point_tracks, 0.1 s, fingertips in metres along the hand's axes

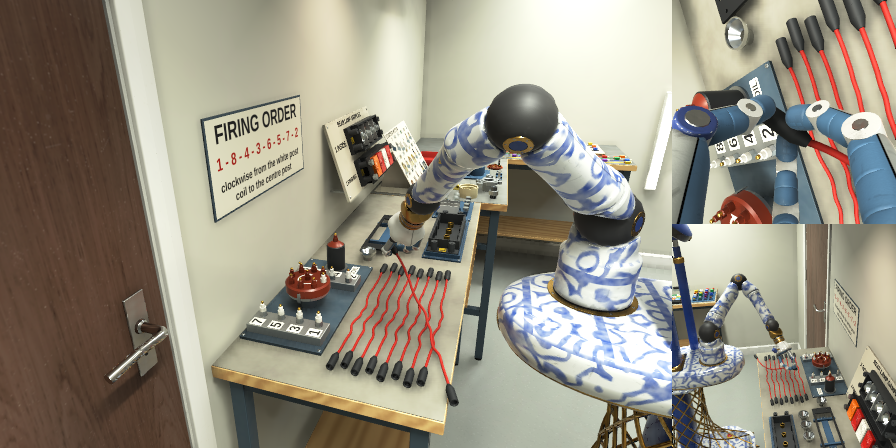R 159 55 1156, -10 44 89, 14 89 -43, 19, tips 0 -16 146, 5 7 143, -22 16 150. Base. Camera 623, -3 -93 -37
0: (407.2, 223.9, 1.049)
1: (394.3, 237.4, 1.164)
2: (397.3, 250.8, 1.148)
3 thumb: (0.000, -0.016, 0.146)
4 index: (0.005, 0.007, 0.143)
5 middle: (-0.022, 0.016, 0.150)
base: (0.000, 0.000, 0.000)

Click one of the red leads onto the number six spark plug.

0: (391.0, 231.0, 1.033)
1: (376.2, 246.3, 1.144)
2: (378.5, 254.7, 1.134)
4 index: (0.001, 0.008, 0.142)
5 middle: (-0.016, 0.012, 0.148)
